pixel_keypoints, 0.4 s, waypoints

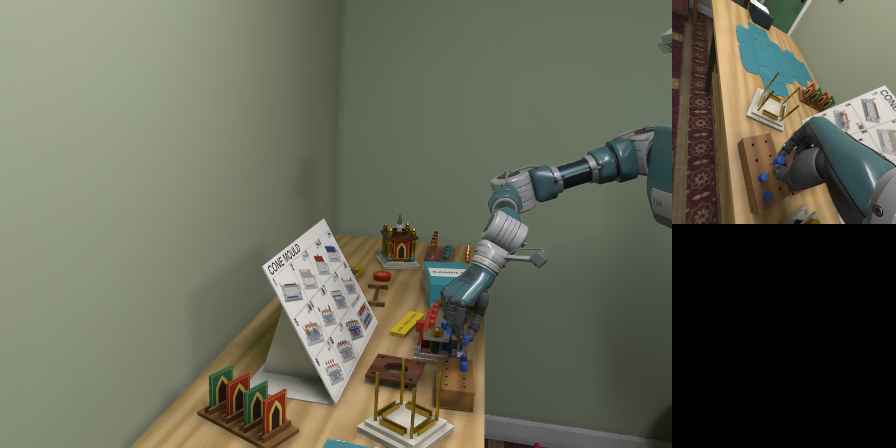R 255 222 1207, -3 97 24, -82 11 -56, 2, tips 15 34 124, 16 58 126, 6 44 69, -10 40 61, -21 40 55. Base. Camera 617, 3 -97 -24

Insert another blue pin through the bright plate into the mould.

R622546578620625575615628578t501508498i501494498m500500498r499502498l500501499 B500500500
